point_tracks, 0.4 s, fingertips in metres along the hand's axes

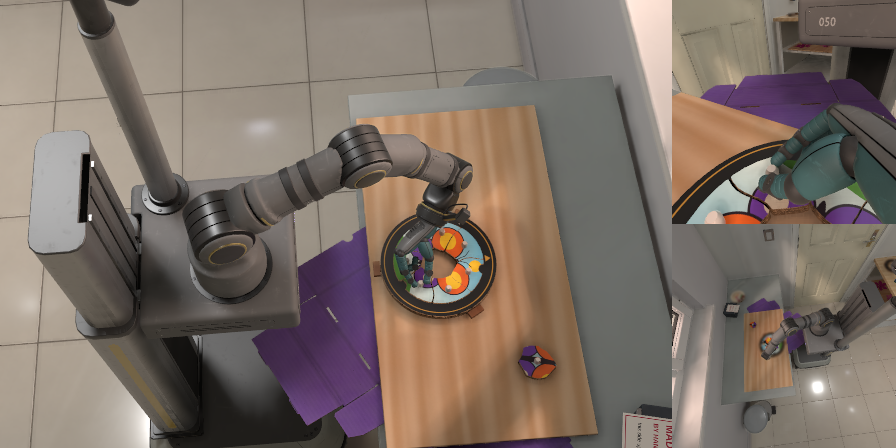R 160 109 1836, 22 94 28, -97 24 -5, 5, tips 13 25 105, 14 49 106, 5 37 59. Base. Camera 2503, -3 -44 -90
0: (405.4, 221.1, 1.803)
1: (424.3, 277.7, 1.837)
2: (411.6, 281.0, 1.835)
3 thumb: (0.013, 0.025, 0.105)
4 index: (0.014, 0.049, 0.106)
5 middle: (0.005, 0.037, 0.059)
base: (0.000, 0.000, 0.000)

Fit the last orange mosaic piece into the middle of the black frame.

0: (407.4, 219.0, 1.778)
1: (431.6, 274.6, 1.813)
2: (413.1, 280.3, 1.811)
3 thumb: (0.013, 0.019, 0.105)
4 index: (0.013, 0.059, 0.106)
5 middle: (0.005, 0.037, 0.061)
